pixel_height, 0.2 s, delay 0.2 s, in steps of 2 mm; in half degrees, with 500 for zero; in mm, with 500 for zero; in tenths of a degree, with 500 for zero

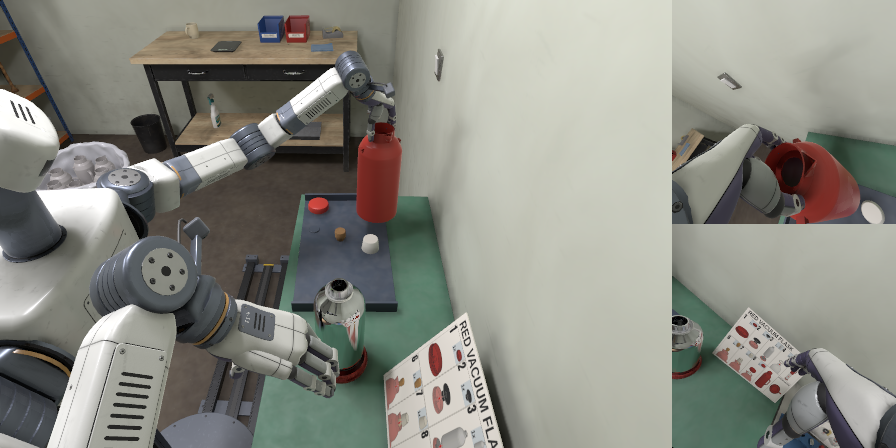R -77 464 255, 0 100 0, 100 0 5, 96, tips 15 -12 123, 21 106 124, 4 106 125, -13 107 122, -28 104 102. L 119 525 1011, 0 100 0, -71 0 -71, 71, tips 15 -6 125, 23 -92 128, 6 -90 125, -10 -42 57, -22 -42 52. Base. Camera 1716, -1 65 76, 100 2 0

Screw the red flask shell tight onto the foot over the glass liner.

R281368626 L376126625500527501485t500467495i499509501m500522496r500500500l501500500 B500500500
